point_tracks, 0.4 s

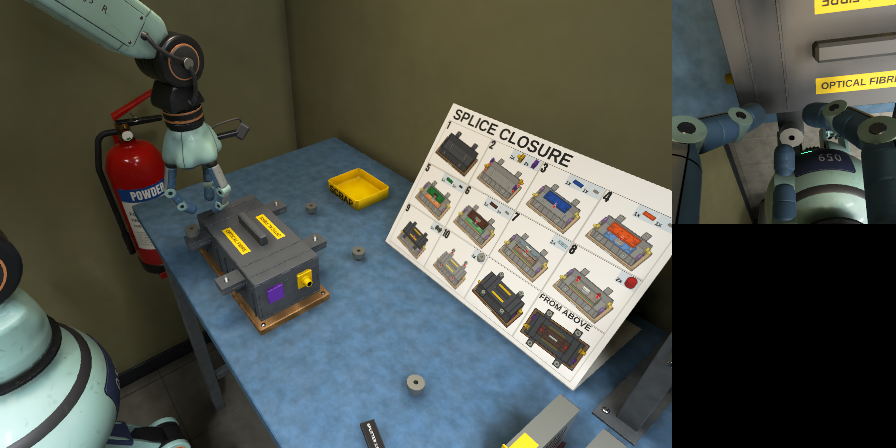R -233 -39 782, 3 80 60, -1 60 -80, 34, tips 0 -25 147, 22 12 146, -21 13 146. Base. Camera 581, -2 -80 -60
0: (189.1, 139.7, 0.709)
1: (207.9, 192.6, 0.803)
2: (200.6, 209.7, 0.761)
3: (0.000, -0.025, 0.147)
4: (0.022, 0.012, 0.146)
5: (-0.021, 0.013, 0.146)
base: (0.000, 0.000, 0.000)

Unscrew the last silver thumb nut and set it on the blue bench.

0: (170.1, 150.2, 0.694)
1: (197.3, 204.3, 0.785)
2: (176.2, 220.3, 0.747)
